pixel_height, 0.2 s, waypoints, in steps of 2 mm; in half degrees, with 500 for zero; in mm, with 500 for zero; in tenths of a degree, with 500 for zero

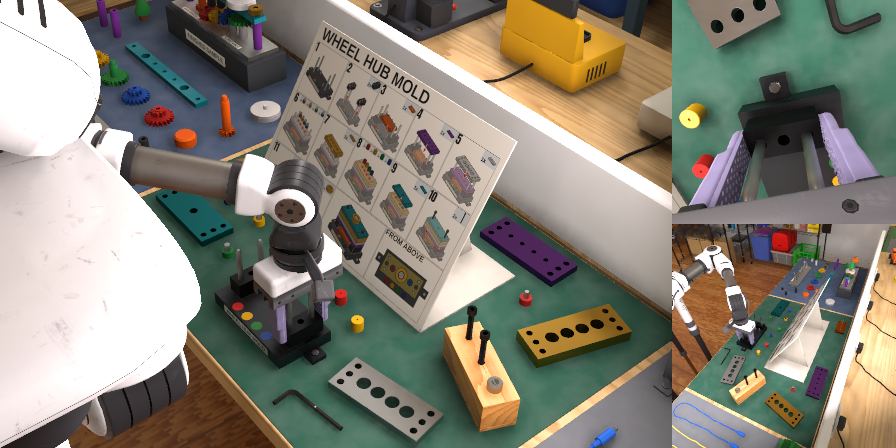R -49 938 922, 1 100 1, -80 1 -60, 58. Base. Camera 1861, 0 64 77, 100 0 0

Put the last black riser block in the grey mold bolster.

R300321462500500500513 B500500500
